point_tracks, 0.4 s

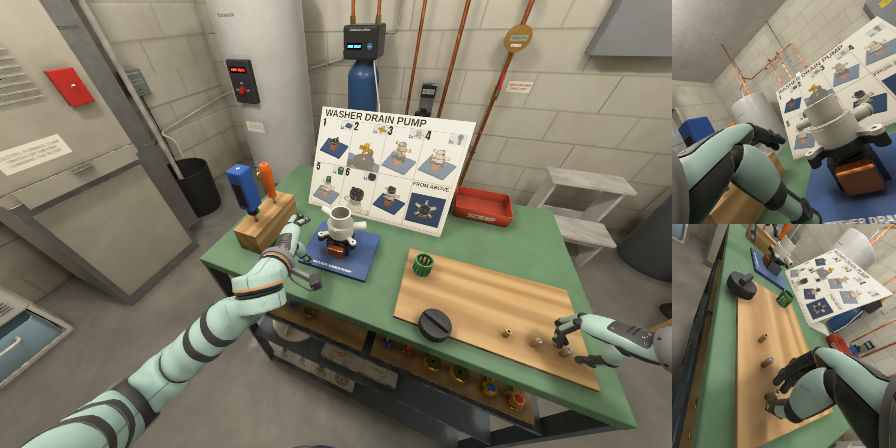R 406 217 396, 4 74 68, -38 -62 69, 16, tips 13 25 105, 20 54 106, 5 54 105. L -69 37 549, 31 15 94, 13 97 -20, 81, tips 13 11 103, 20 -89 104, 6 -90 106. Base. Head 10 32. Camera 477, -3 -73 -68
0: (628.9, 317.5, 0.315)
1: (583.2, 360.3, 0.383)
2: (560.2, 339.3, 0.408)
3: (0.013, 0.025, 0.105)
4: (0.020, 0.054, 0.106)
5: (0.005, 0.054, 0.105)
10: (279.2, 232.8, 0.437)
11: (308.5, 259.5, 0.539)
12: (303.9, 218.1, 0.559)
13: (0.013, 0.011, 0.103)
14: (0.020, -0.089, 0.104)
15: (0.006, -0.090, 0.106)
base: (0.000, 0.000, 0.000)
head: (0.170, 0.560)

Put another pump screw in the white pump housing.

0: (629.2, 317.6, 0.314)
1: (580.1, 357.5, 0.386)
2: (563.2, 342.0, 0.405)
3: (0.013, 0.029, 0.105)
4: (0.020, 0.050, 0.106)
5: (0.005, 0.050, 0.105)
10: (279.1, 232.9, 0.436)
11: (308.5, 259.6, 0.539)
12: (303.9, 218.1, 0.559)
14: (0.020, -0.089, 0.105)
15: (0.006, -0.090, 0.105)
